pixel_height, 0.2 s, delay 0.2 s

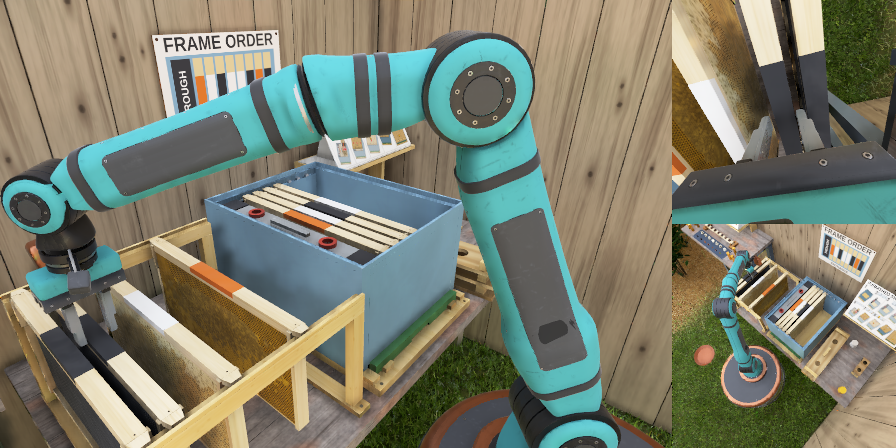R -379 434 526, 0 100 1, -66 1 -75, 35. Base. Camera 716, -1 44 90, 100 1 0

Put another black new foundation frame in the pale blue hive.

R096334271 B500500500
